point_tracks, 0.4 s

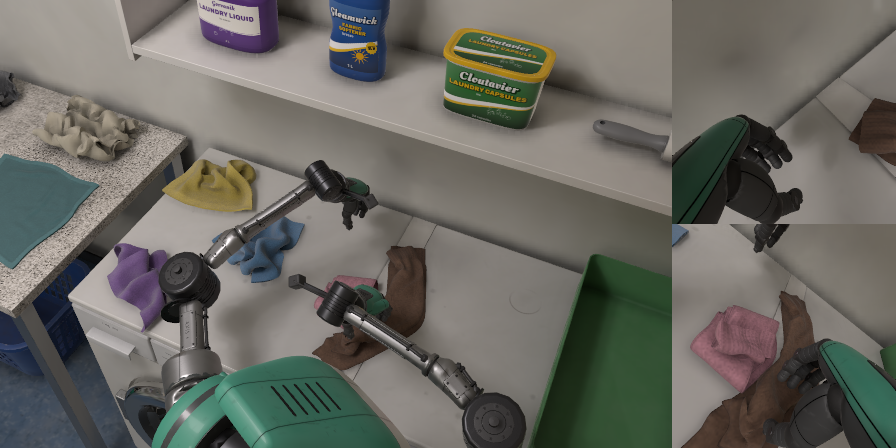R 46 202 1407, 0 69 73, 54 -61 58, 44, tips 15 17 124, 21 76 125, 4 76 126, -13 76 122, -28 79 109. L 43 -13 1574, 1 69 72, -52 62 -59, 31, tips 15 -24 124, 21 -70 125, 4 -70 126, -12 -71 122, -28 -73 109. Base. Camera 2066, 0 -69 -72
0: (358.9, 285.7, 1.320)
1: (349.2, 333.2, 1.388)
2: (365.4, 311.3, 1.426)
3: (0.015, 0.017, 0.124)
4: (0.021, 0.076, 0.125)
5: (0.004, 0.076, 0.126)
6: (-0.013, 0.076, 0.122)
7: (-0.028, 0.079, 0.109)
10: (354.4, 178.7, 1.487)
11: (348.2, 224.4, 1.559)
12: (359.4, 210.6, 1.589)
13: (0.015, -0.024, 0.124)
14: (0.021, -0.070, 0.125)
15: (0.004, -0.070, 0.126)
16: (-0.012, -0.071, 0.122)
17: (-0.028, -0.073, 0.109)
base: (0.000, 0.000, 0.000)

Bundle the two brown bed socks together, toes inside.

0: (339.5, 297.0, 1.305)
1: (330.0, 344.0, 1.375)
2: (348.0, 322.1, 1.411)
10: (354.4, 178.3, 1.487)
11: (348.2, 224.0, 1.559)
12: (359.6, 210.1, 1.589)
13: (0.015, -0.023, 0.124)
